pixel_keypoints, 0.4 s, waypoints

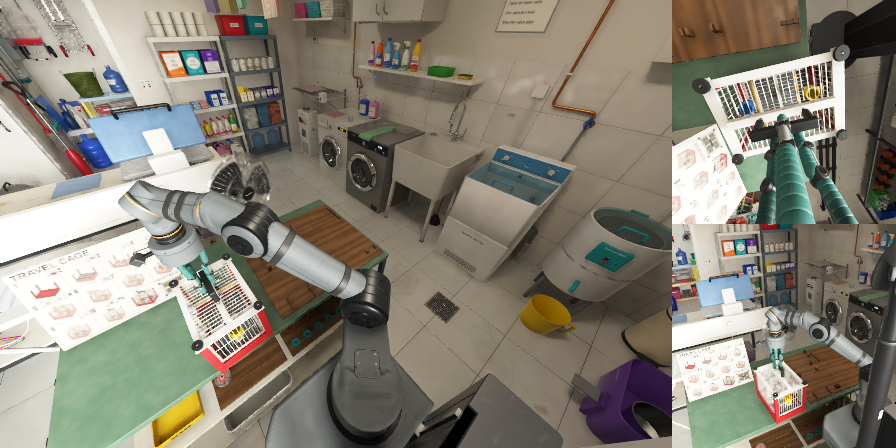R -394 175 669, 0 75 66, 95 21 -24, 27. Base. Camera 847, 0 -75 -66

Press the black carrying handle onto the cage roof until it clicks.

R351548504366586499372588509 B500500500
